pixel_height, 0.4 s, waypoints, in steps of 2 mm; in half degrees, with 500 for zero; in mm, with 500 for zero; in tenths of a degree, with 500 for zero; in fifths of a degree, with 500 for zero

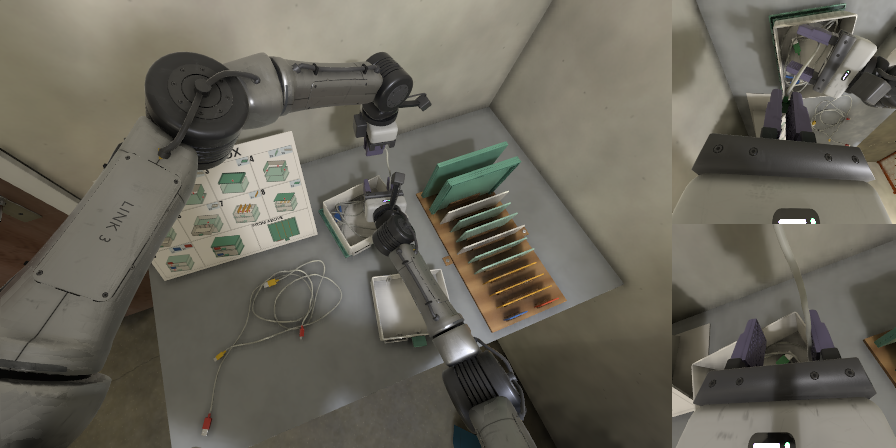R 110 695 419, -11 32 94, 99 0 12, 52. L 84 560 440, 0 100 0, 19 0 -98, 10. Base. Head 17 66. Camera 802, 0 91 41, 100 0 0

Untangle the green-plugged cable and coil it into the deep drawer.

R381205082500500500533 L372149116500500500490 B500500500
